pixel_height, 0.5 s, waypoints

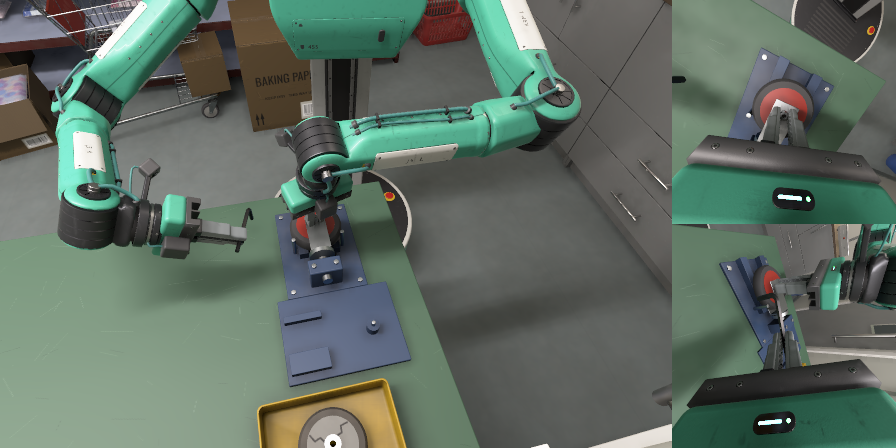R -158 540 376, 86 48 18, 50 -87 -3, 5. L -36 598 460, -7 98 18, 89 -2 46, 12. Base. Camera 673, 0 80 60, 100 -1 0

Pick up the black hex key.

R236235134500500500495 L314216076500500500510 B500500500
